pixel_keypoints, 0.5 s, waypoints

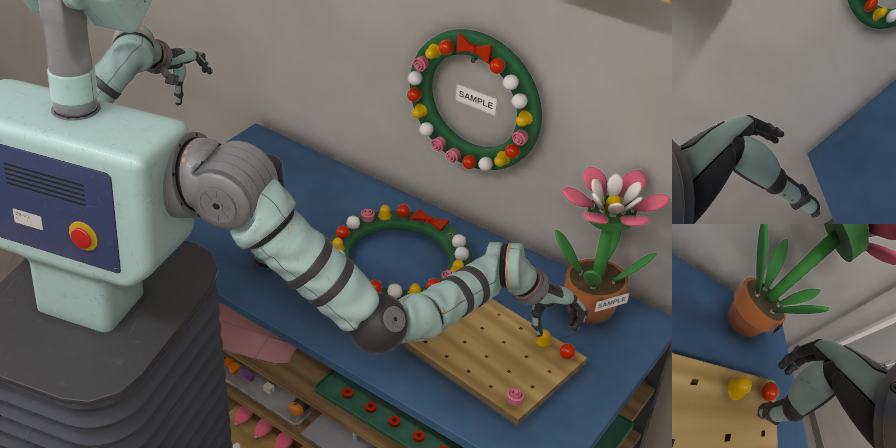R 395 184 1770, 12 81 57, 97 -22 10, 51, tips 13 7 105, 19 70 105, 5 71 105. L -293 -285 2027, 14 62 77, -53 71 -47, 81, tips 13 10 103, 18 -89 104, 3 -90 105. Base. Camera 2021, 0 -78 -63

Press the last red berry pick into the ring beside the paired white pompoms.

R731592499713675500748664499t500500500i500501500m500500500 L342225500 B500500500
